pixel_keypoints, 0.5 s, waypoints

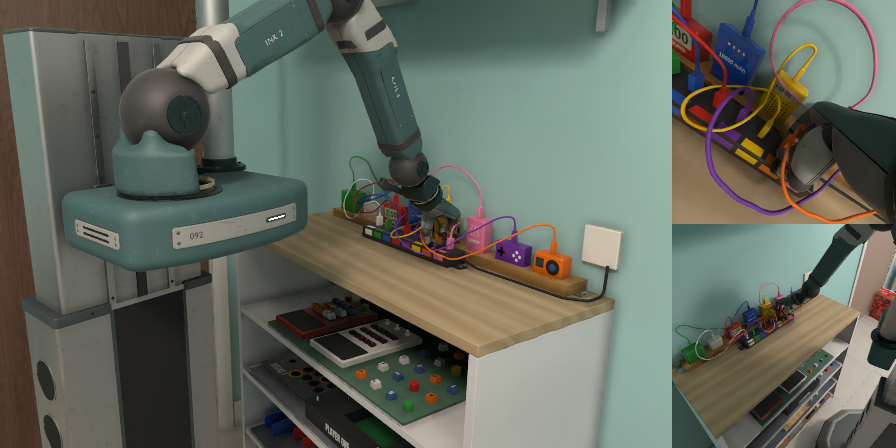R 224 53 1258, -1 92 39, 84 -20 50, 1, tips 18 36 104, 18 60 106, 6 45 63. Base. Camera 376, 1 -97 -24

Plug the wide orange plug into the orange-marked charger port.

R606457501598535502604533499t503523486i505477485m500500500
